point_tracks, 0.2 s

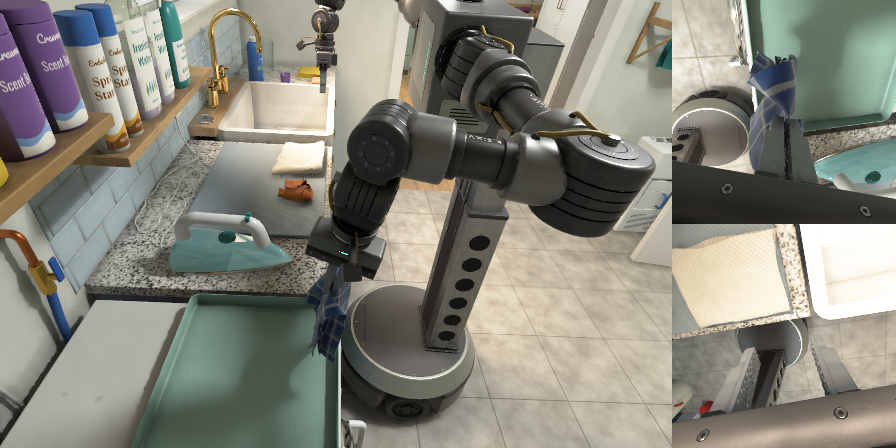R -46 -476 1370, -5 89 46, 0 -46 89, 50. L -7 106 655, -24 73 64, -93 -35 6, 3. Base. Camera 681, 5 -79 -61
0: (323.4, 50.0, 1.315)
1: (321.6, 88.8, 1.339)
2: (322.3, 85.8, 1.401)
10: (349.2, 235.2, 0.578)
11: (324.2, 283.4, 0.656)
12: (337.1, 288.4, 0.654)
base: (0.000, 0.000, 0.000)

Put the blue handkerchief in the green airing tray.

0: (323.4, 49.9, 1.315)
1: (321.7, 88.8, 1.339)
2: (322.4, 85.7, 1.401)
10: (360.7, 256.4, 0.552)
11: (335.4, 304.5, 0.630)
12: (347.3, 308.2, 0.630)
